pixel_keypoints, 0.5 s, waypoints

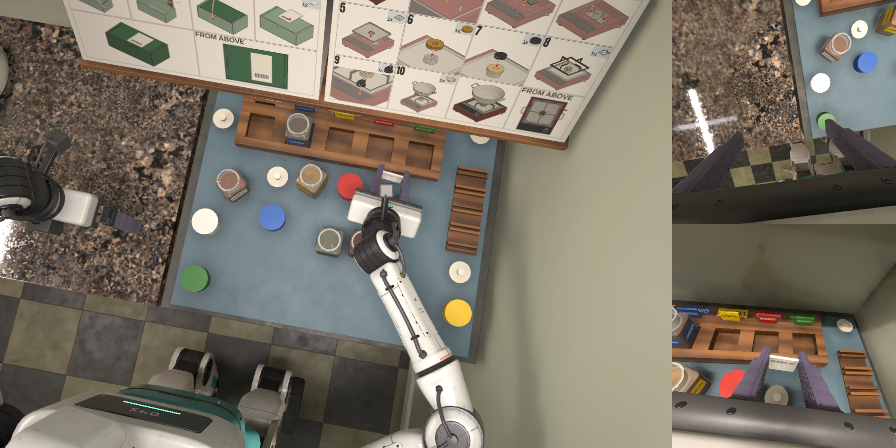R 118 -102 1050, 19 -58 79, 96 27 -4, 43. L -420 -10 888, -1 15 99, 98 21 -2, 128. Base. Camera 1158, 1 -15 -99

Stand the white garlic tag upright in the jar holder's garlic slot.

R547472499542420499566430499 L223471500301503500220477500 B500500606
